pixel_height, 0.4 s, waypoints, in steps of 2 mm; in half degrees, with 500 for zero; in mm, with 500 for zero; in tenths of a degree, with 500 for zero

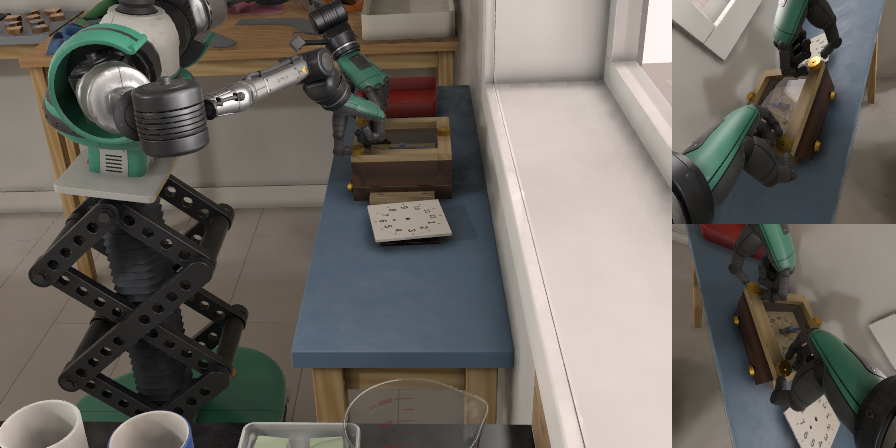R 2 608 1423, 0 100 0, 78 0 62, 17, tips 17 24 106, 17 69 107, 6 44 74, -10 41 65, -22 40 59. L 17 610 1585, 0 100 0, -67 0 74, 17, tips 17 -24 107, 17 -69 108, 6 -43 74, -10 -40 66, -22 -40 59. Base. Camera 1552, -3 47 88, 100 7 0

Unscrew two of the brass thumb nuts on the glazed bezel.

R358148472500500500499t500500500m500500500r500500500l501499501 L373121470500500500501t500500500i500500500m500500500r500500500l501500500 B500500500
